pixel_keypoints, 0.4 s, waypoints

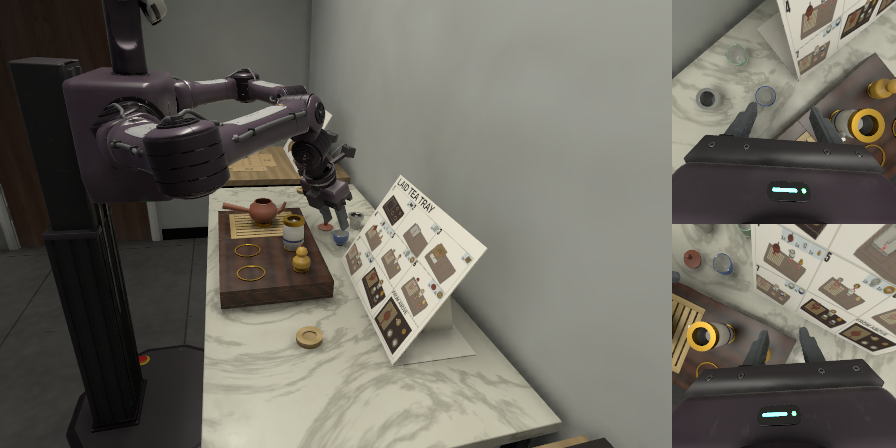R -1 -8 937, 23 71 67, 72 34 -61, 44. L -31 -89 1166, 34 92 18, -50 34 -80, 76. Base. Camera 596, 7 -90 -43

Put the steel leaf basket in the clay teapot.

R486435500 L499399606502457612516446605 B500500500
